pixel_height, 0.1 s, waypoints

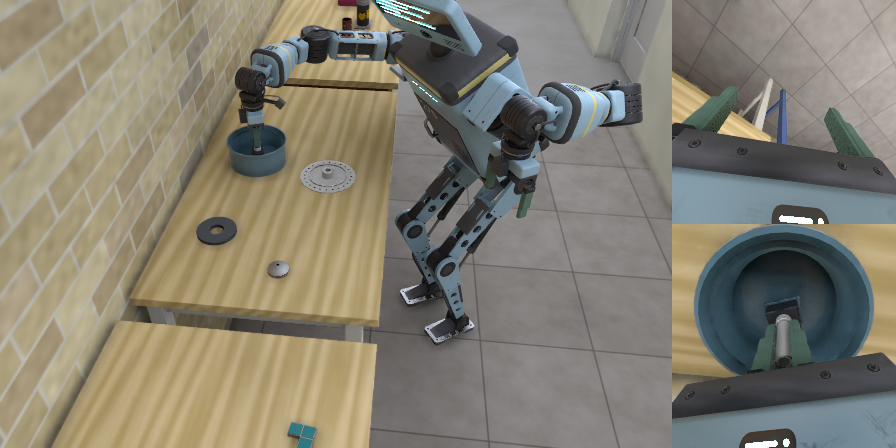R -255 1005 1596, 0 100 1, 23 1 -97, 15. L 383 824 1067, 0 100 0, 40 0 -91, 110. Base. Camera 1081, 0 65 76, 100 0 0

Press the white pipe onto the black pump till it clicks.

R256140077500500500485 L504196256 B500500500
